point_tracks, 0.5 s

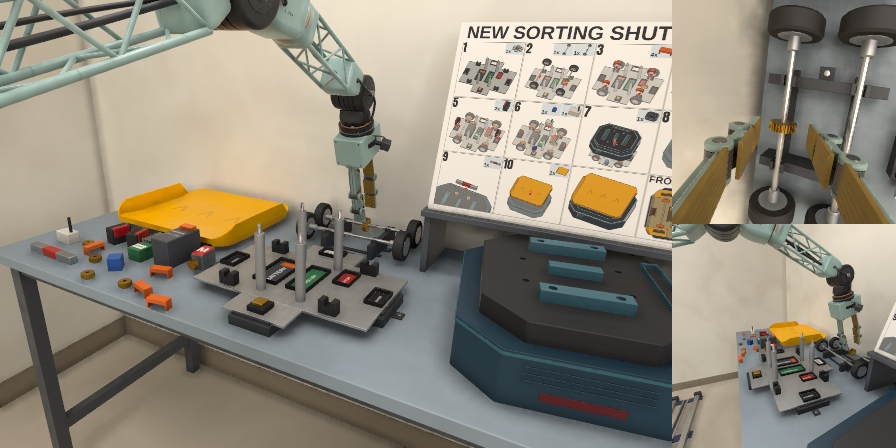R 83 -48 1311, 12 79 60, -45 58 -68, 62. Base. Camera 510, 3 -94 -34
0: (360.2, 169.5, 1.239)
1: (369.9, 198.1, 1.339)
2: (358.1, 214.1, 1.283)
base: (0.000, 0.000, 0.000)

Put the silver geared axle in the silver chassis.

0: (360.6, 180.3, 1.262)
1: (370.1, 207.6, 1.362)
2: (358.5, 223.8, 1.306)
